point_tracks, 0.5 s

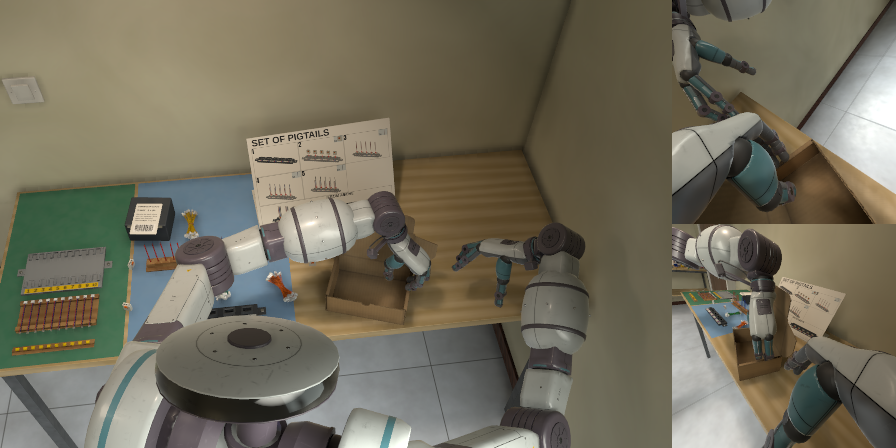R 365 149 1735, -31 76 57, -63 -61 48, 119, tips 21 -14 152, 30 128 154, 6 131 154. L 170 146 1806, -23 52 82, -94 -34 -5, 36, tips 21 -32 153, 30 -89 156, 5 -89 157. Base. Camera 2403, 1 -63 -78
0: (498.3, 246.2, 1.667)
1: (497.7, 299.2, 1.702)
2: (458.1, 263.8, 1.769)
3: (0.021, -0.014, 0.152)
4: (0.030, 0.128, 0.154)
5: (0.006, 0.131, 0.154)
10: (413.4, 256.2, 1.708)
11: (388.8, 274.3, 1.805)
12: (408.6, 281.5, 1.808)
13: (0.021, -0.032, 0.153)
14: (0.030, -0.089, 0.156)
15: (0.005, -0.089, 0.157)
base: (0.000, 0.000, 0.000)

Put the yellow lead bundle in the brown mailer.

0: (498.1, 246.2, 1.666)
1: (497.5, 299.2, 1.701)
2: (457.9, 263.8, 1.768)
3: (0.022, -0.014, 0.152)
4: (0.030, 0.130, 0.154)
5: (0.006, 0.130, 0.154)
10: (411.9, 254.4, 1.696)
11: (389.5, 272.5, 1.796)
12: (407.5, 278.6, 1.797)
14: (0.030, -0.084, 0.155)
15: (0.005, -0.084, 0.154)
